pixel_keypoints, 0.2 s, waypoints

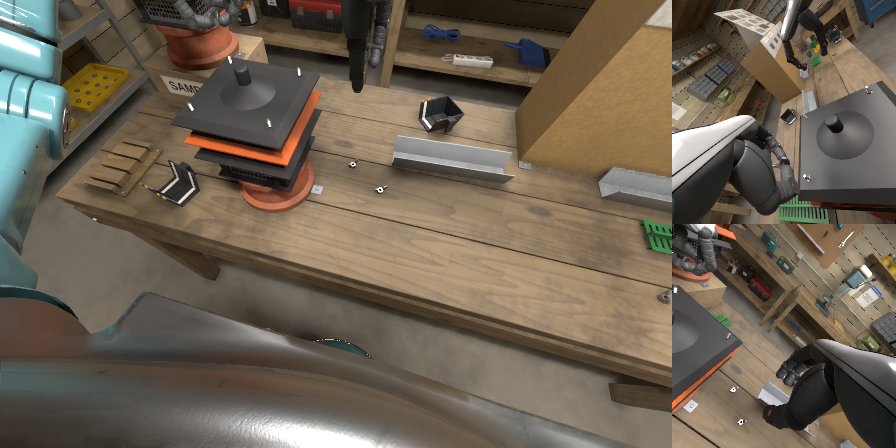R 37 -207 339, 1 46 89, 30 -85 43, 41, tips 15 19 124, 24 75 126, 7 74 125. L -190 -319 418, 6 45 89, -97 24 -6, 2, tips 18 -34 106, 18 -58 107, 6 -44 64. Base. Camera 513, 0 -47 -88

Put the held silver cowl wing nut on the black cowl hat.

R538105500522286503532249497t500499500i500500500m500500500 L346107546383227535393224534t500498499i501503499 B500500500
